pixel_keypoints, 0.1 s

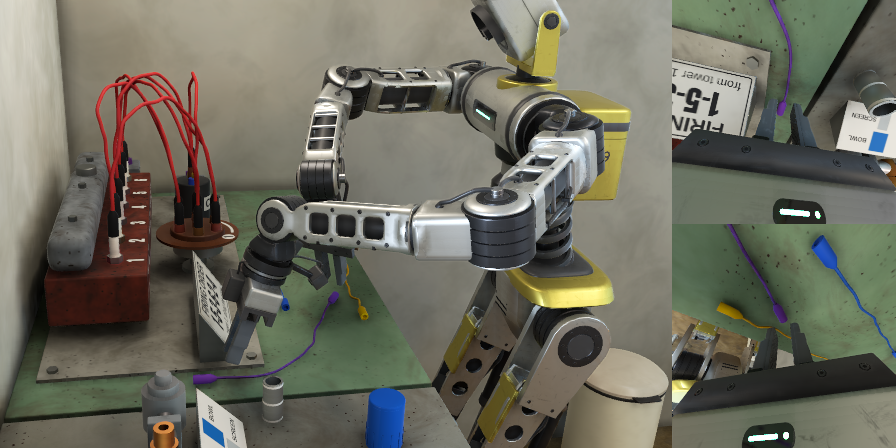R -5 90 1342, 11 77 63, -90 -19 39, 19. L -146 179 1090, -37 89 26, 21 35 -91, 20. Base. Camera 608, 4 -93 -35

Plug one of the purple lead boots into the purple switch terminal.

R488498499506580499486573499 L426579500398699500396678500 B500500500
